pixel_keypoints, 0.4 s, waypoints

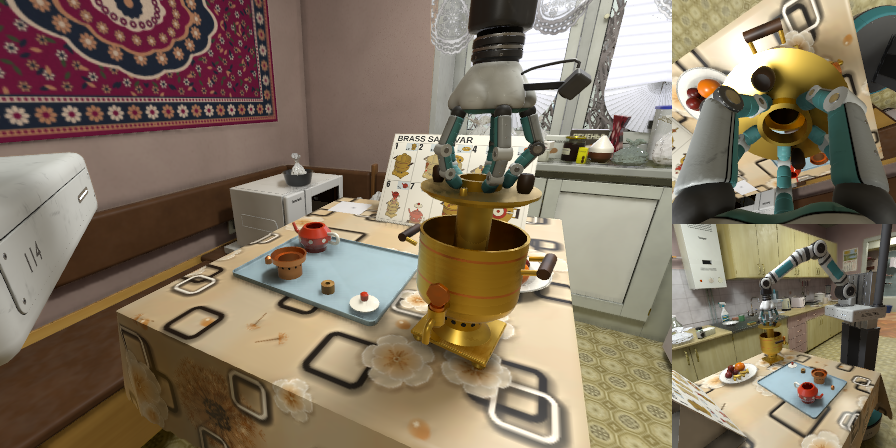R 209 -68 457, 2 94 35, -92 -11 36, 56, tips 0 -35 146, 34 -11 146, 22 30 146, -21 30 146, -34 -11 146. Base. Camera 1135, -3 -94 -35

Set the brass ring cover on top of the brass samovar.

R654306507665440514620436503t500521491i473511487m484474486r515473486l527511487 B500500500
